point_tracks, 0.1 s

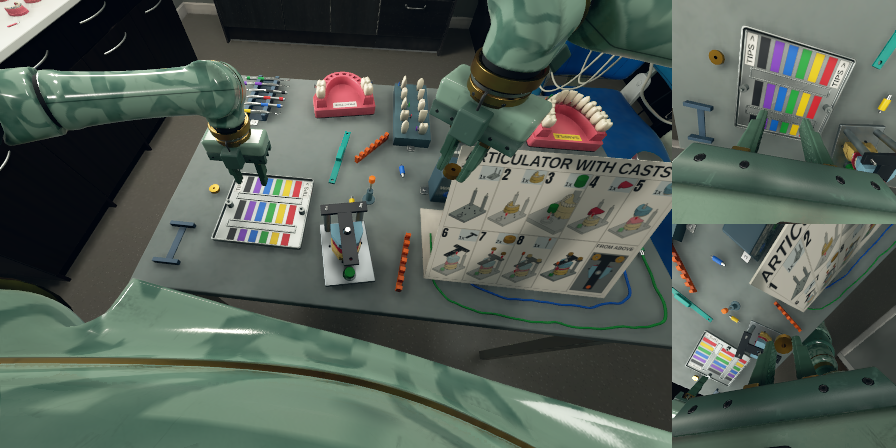R 174 -84 397, 0 51 86, 71 60 -36, 23. L -187 -101 597, -1 51 86, 100 8 -4, 46. Base. Head 15 60. Camera 592, 0 -50 -87
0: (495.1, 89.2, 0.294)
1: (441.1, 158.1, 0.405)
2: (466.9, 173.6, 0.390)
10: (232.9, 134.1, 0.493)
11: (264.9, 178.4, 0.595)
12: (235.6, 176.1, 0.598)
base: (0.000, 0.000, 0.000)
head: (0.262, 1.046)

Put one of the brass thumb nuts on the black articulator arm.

0: (443.0, 91.1, 0.320)
1: (407.2, 156.6, 0.430)
2: (426.9, 167.4, 0.418)
10: (209.5, 129.6, 0.511)
11: (244.2, 173.9, 0.612)
12: (216.3, 170.5, 0.617)
head: (0.261, 1.045)
